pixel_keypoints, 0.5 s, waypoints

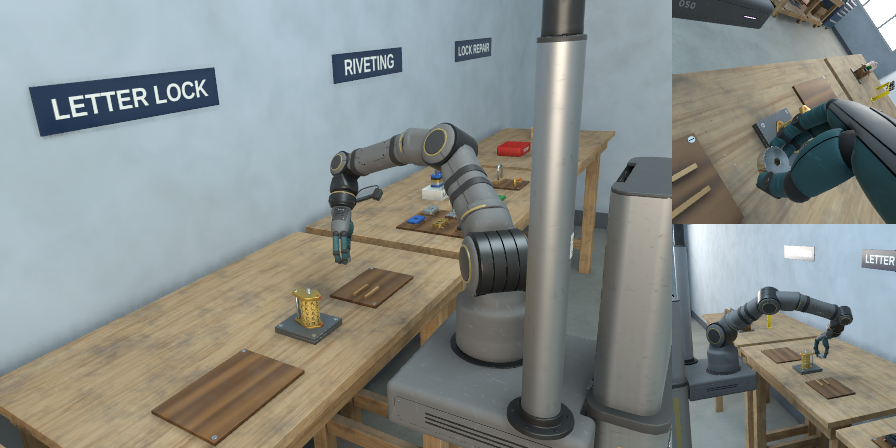R 20 76 1273, 7 95 32, -29 32 -90, 23, tips 13 20 104, 20 56 106, 6 57 105. Base. Camera 595, -7 -95 -32

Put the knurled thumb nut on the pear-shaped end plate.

R480485441484558438486565447t501512497i499494498m500493498 B500500500
